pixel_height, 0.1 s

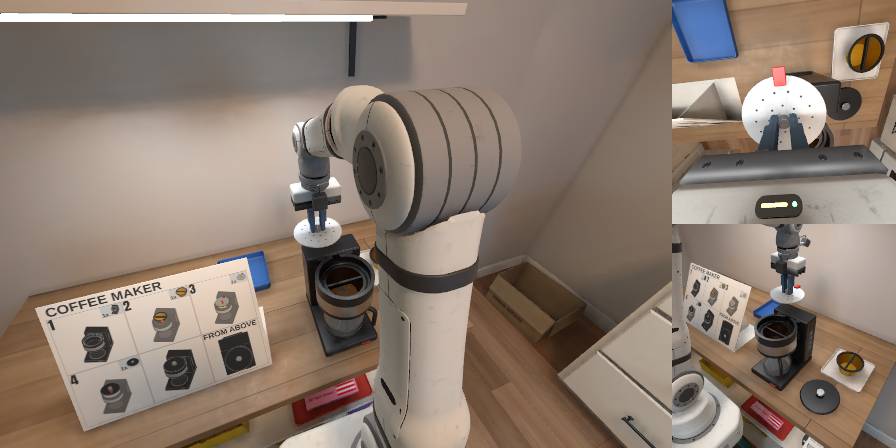R -47 417 522, 0 100 -1, 94 0 33, 15. Base. Camera 731, 0 62 79, 100 0 0

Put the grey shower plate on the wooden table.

R306217308501500501485 B500500500
